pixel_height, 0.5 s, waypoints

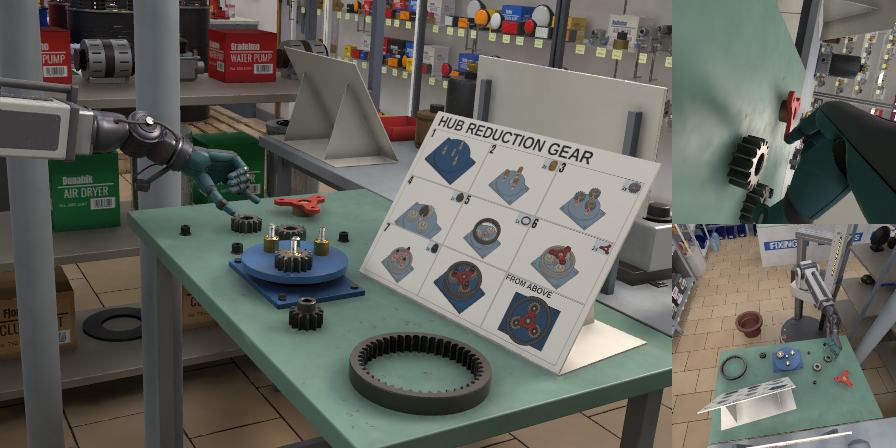R -158 429 1481, 72 59 -35, 44 0 90, 47, tips 15 3 122, 15 92 122, 6 37 86, -8 32 79, -18 32 71. Base. Camera 480, 1 30 95, 100 -5 0

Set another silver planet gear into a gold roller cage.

R242208040500501500499t500502500i500498501m500500500r500500500l500500500 B500500500
